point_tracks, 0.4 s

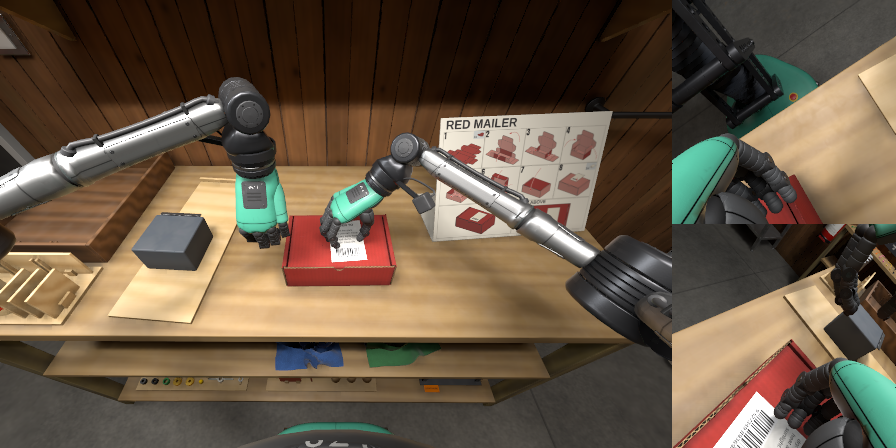R 26 33 572, -2 66 75, -97 18 -19, 38, tips 15 20 124, 21 74 125, 4 73 125, -13 74 121, -27 76 109. L -138 -4 494, -7 20 98, -4 -98 20, 22, tips 15 -28 125, 21 -65 125, 4 -65 125, -13 -66 121, -27 -68 109. Base. Head 0 45. Camera 1402, 0 -68 -73
0: (351.1, 197.2, 0.482)
1: (360.0, 235.6, 0.577)
2: (334.1, 240.7, 0.566)
3: (0.015, 0.020, 0.124)
4: (0.021, 0.074, 0.125)
5: (0.004, 0.073, 0.125)
6: (-0.013, 0.074, 0.121)
7: (-0.027, 0.076, 0.109)
10: (243.6, 203.4, 0.377)
11: (260.8, 209.8, 0.499)
12: (260.4, 232.0, 0.490)
13: (0.015, -0.028, 0.125)
14: (0.021, -0.065, 0.125)
15: (0.004, -0.065, 0.125)
16: (-0.013, -0.066, 0.121)
17: (-0.027, -0.068, 0.109)
base: (0.000, 0.000, 0.000)
head: (-0.002, 0.778)

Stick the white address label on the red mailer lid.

0: (351.3, 213.1, 0.480)
1: (360.1, 249.1, 0.575)
2: (334.2, 254.5, 0.564)
3: (0.015, 0.020, 0.125)
4: (0.021, 0.073, 0.125)
7: (-0.027, 0.075, 0.109)
10: (243.6, 203.6, 0.376)
11: (260.8, 209.8, 0.498)
12: (260.4, 232.2, 0.489)
